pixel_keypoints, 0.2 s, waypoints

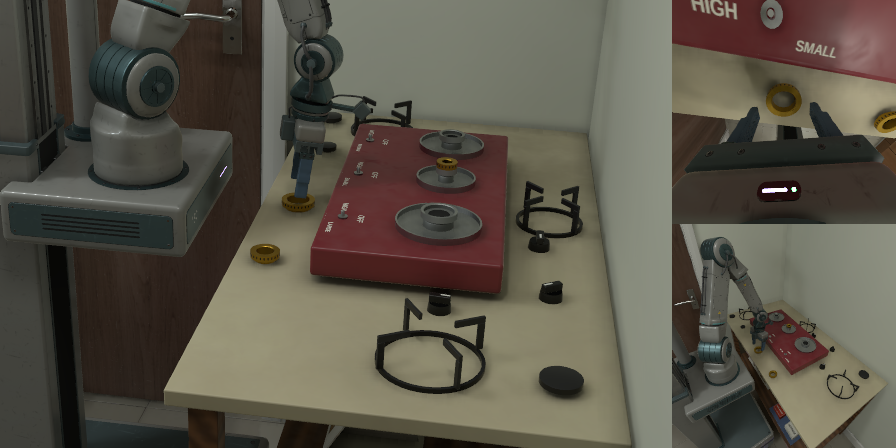R -64 -74 1937, -16 90 40, 11 42 -90, 73. Base. Camera 1627, 3 -90 -42

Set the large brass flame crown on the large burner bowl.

R473354504461435504465466504 B500500500
